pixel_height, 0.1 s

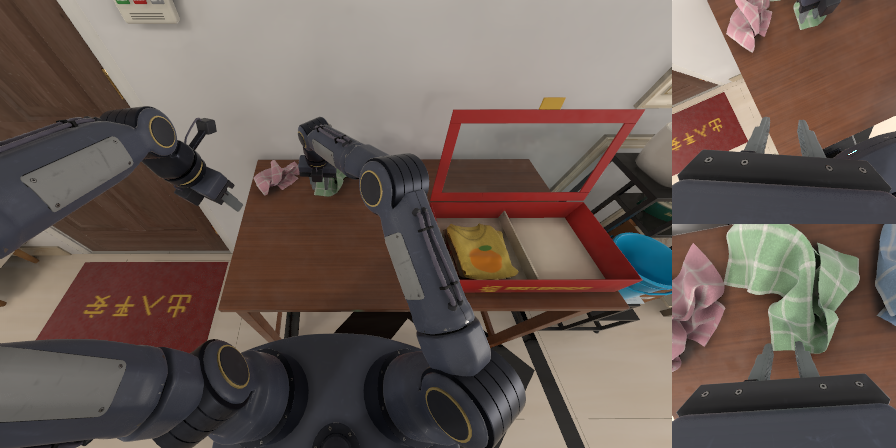R -53 611 596, 0 99 15, 100 0 -5, 31. L -240 429 368, 17 95 26, 88 -2 -48, 40. Base. Head 0 54. Camera 650, 0 81 58, 100 0 0

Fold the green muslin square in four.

R320187025499504501500 B500500500 E500500
